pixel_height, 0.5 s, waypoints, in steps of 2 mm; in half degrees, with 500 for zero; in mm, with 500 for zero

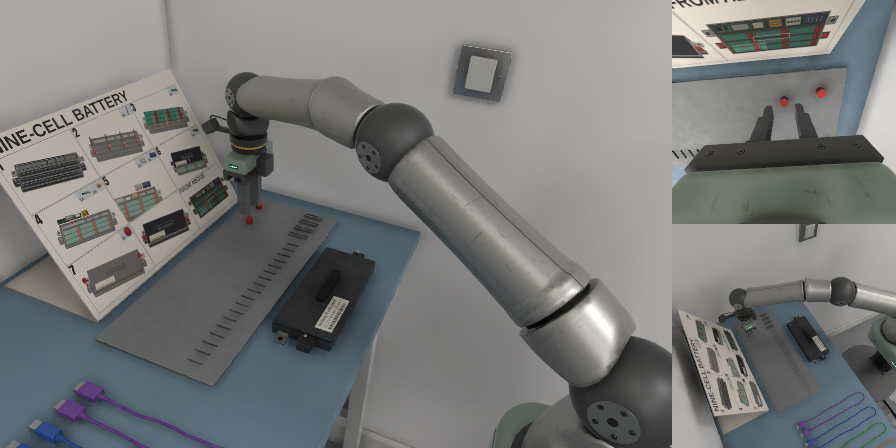R -132 528 874, 0 100 0, 36 0 93, 31. Camera 1379, 4 54 84, 100 -8 0

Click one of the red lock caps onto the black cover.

R248214412500500500500
